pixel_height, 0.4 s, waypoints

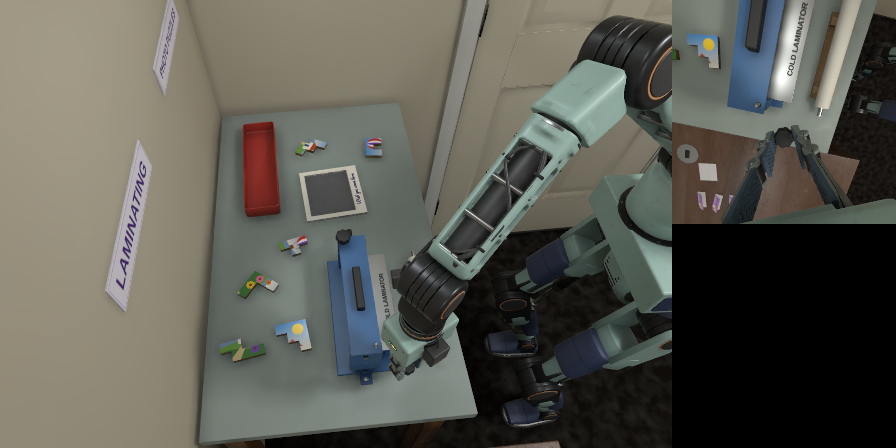R 105 806 272, -1 100 -1, 84 1 54, 28. Base. Camera 925, -2 82 58, 100 2 0

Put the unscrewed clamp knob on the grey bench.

R415377079500603499488 B500500500
